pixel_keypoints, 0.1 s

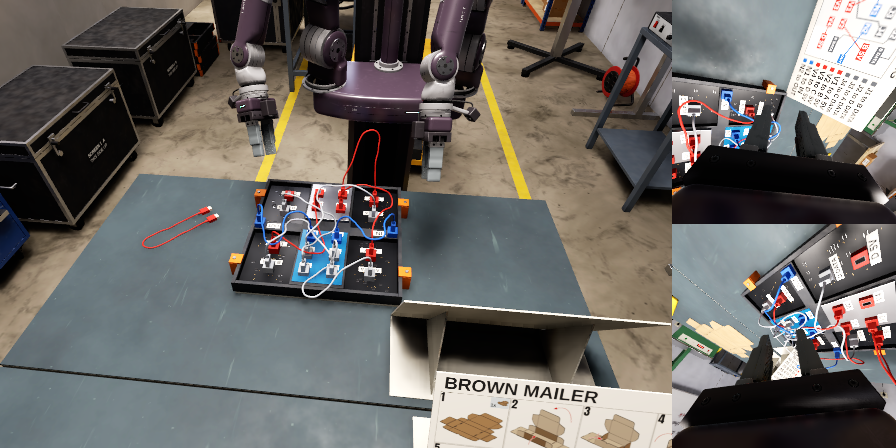R -176 -181 1036, 14 97 20, 52 -25 82, 35. L 210 -109 929, -2 97 24, 4 24 -97, 35. Base. Camera 837, 0 -72 -69

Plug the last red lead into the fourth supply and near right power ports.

R420314500422390500436387500 L598341501597426501591422501 B506491496
